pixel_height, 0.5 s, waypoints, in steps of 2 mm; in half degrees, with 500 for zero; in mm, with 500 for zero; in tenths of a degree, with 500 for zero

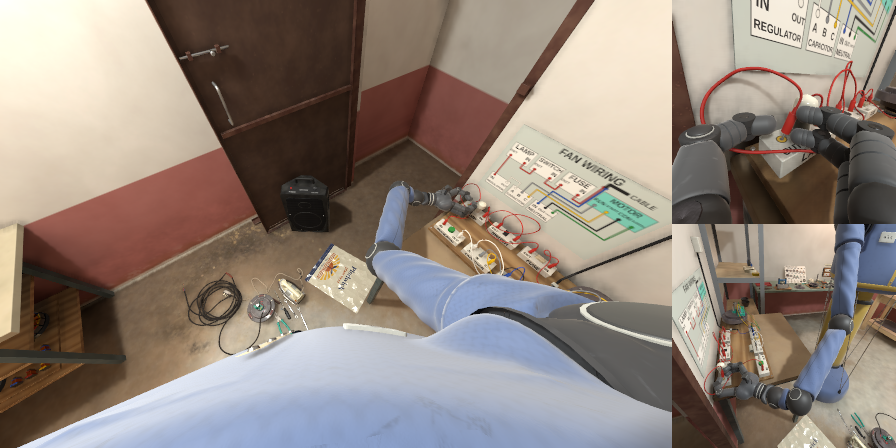R 631 824 641, 100 2 -7, -7 -5 -100, 19, tips 0 -20 159, 15 23 161, -15 19 160. Base. Camera 1674, 0 85 53, 100 0 0

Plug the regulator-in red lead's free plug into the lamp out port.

R475199433500499501498t500500500i500495499m500500500 B500500500
